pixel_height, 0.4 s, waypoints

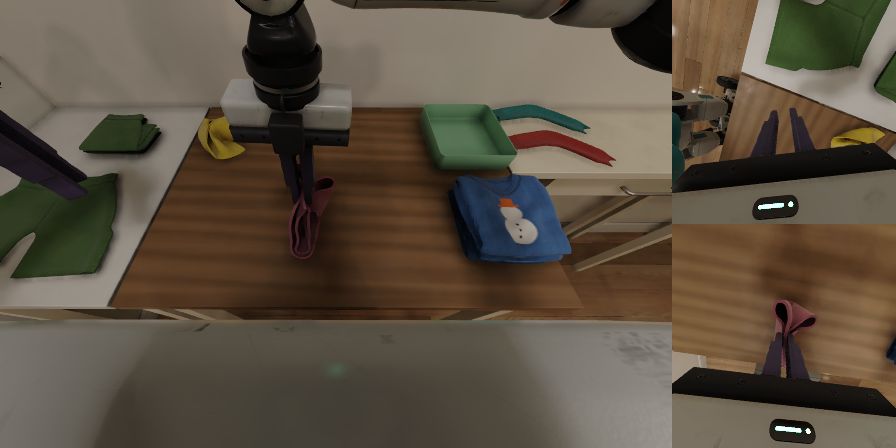R -55 288 234, -4 100 0, 100 4 -1, 8. L -391 249 225, 0 100 4, -50 -3 87, 22. Base. Head 0 58. Camera 423, 0 85 53, 100 0 0

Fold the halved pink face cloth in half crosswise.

R309200118500500500497 L070182173 B500500500
